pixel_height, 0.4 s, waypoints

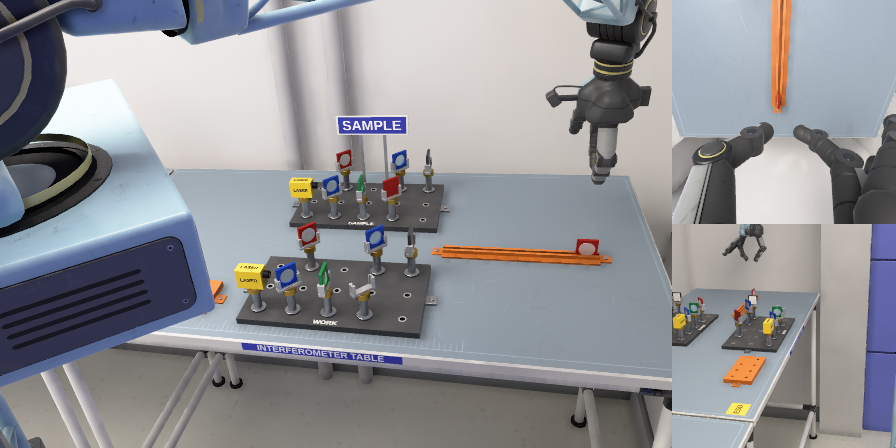R 435 526 1000, 2 100 7, 23 -7 97, 26, tips 0 -26 175, 30 124 157, 0 23 178, -30 124 158. Base. Camera 737, -5 52 85, 100 10 0

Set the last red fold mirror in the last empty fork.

R589213106500500500501t500500500i500500501m500500500r500500500 B500500500
